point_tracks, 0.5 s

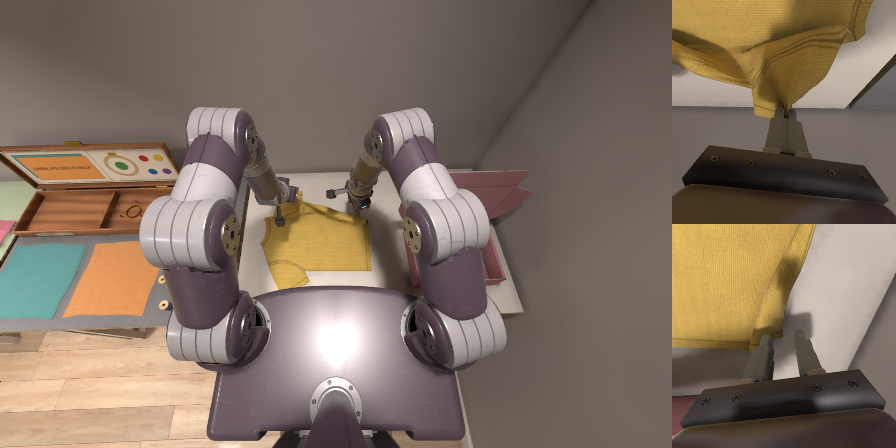R 64 -64 922, -5 30 95, -36 -90 26, 32. L -164 -110 902, 3 -13 99, -99 -17 1, 4. Base. Head 0 62. Camera 1643, 0 -47 -88
0: (357.7, 190.5, 0.808)
1: (355.9, 211.2, 0.916)
2: (350.4, 198.3, 0.929)
10: (278.7, 191.6, 0.783)
11: (283.8, 190.5, 0.902)
12: (290.7, 191.7, 0.902)
base: (0.000, 0.000, 0.000)
head: (-0.002, 1.081)

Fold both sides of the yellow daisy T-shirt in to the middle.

0: (355.2, 184.2, 0.827)
1: (353.6, 209.7, 0.924)
2: (351.5, 197.1, 0.947)
10: (280.1, 180.9, 0.795)
11: (285.2, 183.8, 0.915)
12: (291.1, 185.0, 0.914)
base: (0.000, 0.000, 0.001)
